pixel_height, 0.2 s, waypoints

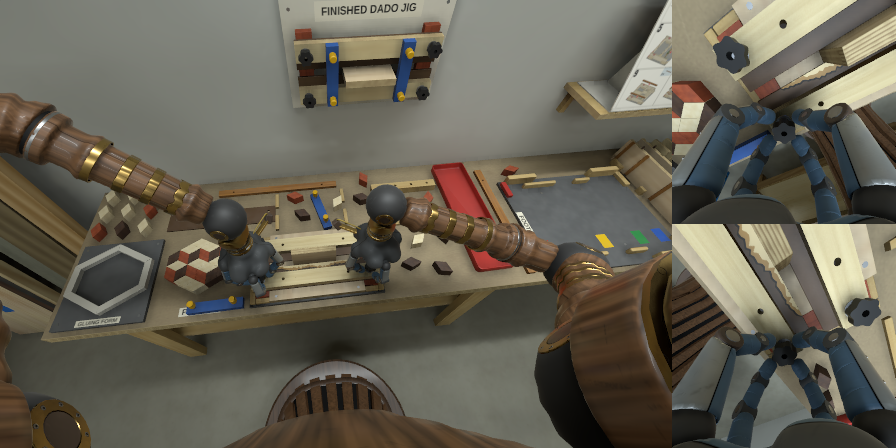R 101 732 345, 0 100 0, 94 0 35, 39, tips 0 -29 179, 30 0 179, 0 30 179, -29 0 179. L -217 731 309, 0 100 0, 93 0 37, 39, tips 0 29 179, 30 0 179, 0 -30 179, -30 0 179. Base. Camera 786, 0 83 55, 100 0 0

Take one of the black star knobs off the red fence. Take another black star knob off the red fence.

R370264054500495500476t500511500i488500500m500489500r508500500 L258276055500495500476t500489500i488500500m500511500r512500500 B500500500
